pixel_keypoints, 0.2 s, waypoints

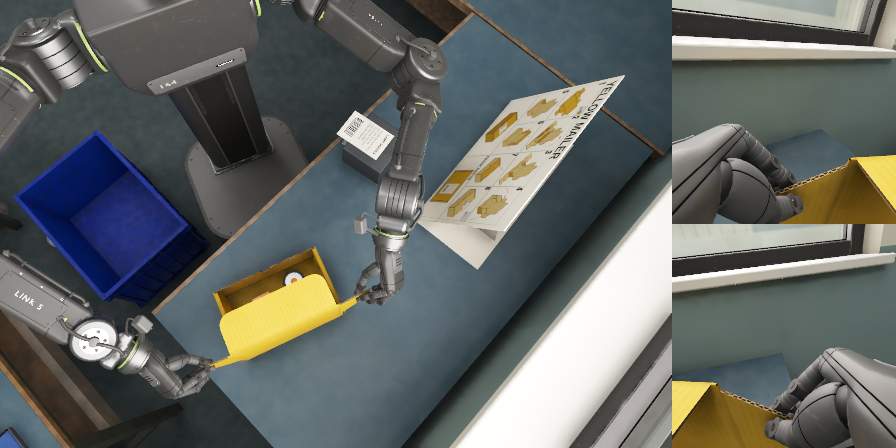R -231 262 811, 69 -1 73, 27 93 -25, 0, tips 13 31 104, 18 40 105, 1 42 105, -10 44 101, -23 40 92. L 49 136 847, -60 57 57, -56 -80 22, 0, tips 13 -31 104, 18 -41 105, 3 -43 105, -10 -44 102, -23 -40 92. Base. Camera 1045, 1 -26 -96

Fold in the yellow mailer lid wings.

R304720508371698503371716503t503525489i498487494m502492496r501499499 L561543506519595502527607503t503475488i498515493m501507497r501503498l500500500 B500500500
